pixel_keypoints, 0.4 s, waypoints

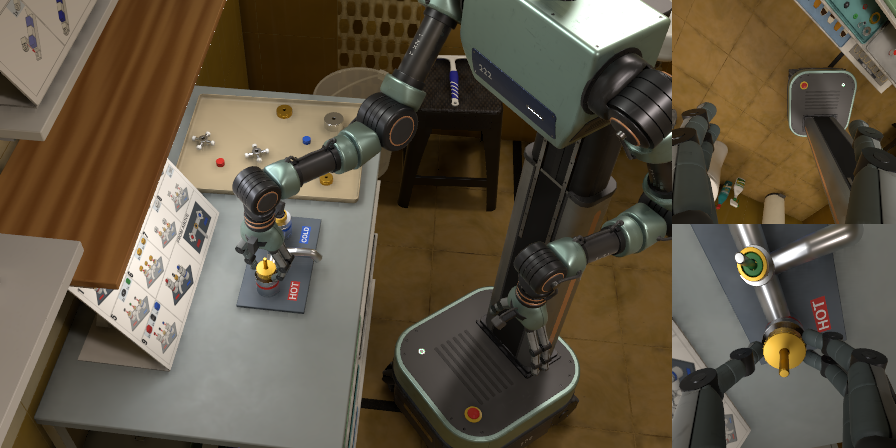R -145 90 1647, 0 65 76, 92 30 -26, 37, tips 0 -28 146, 12 26 147, -12 26 147. L 359 225 1576, 0 63 77, -48 -68 56, 126, tips 0 75 145, 12 -74 147, -12 -74 147. Base. Camera 2244, -1 -65 -76

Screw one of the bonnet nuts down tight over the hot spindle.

R425508500422558499438569500t500514496i500490497m500491498 L690618500 B500500500
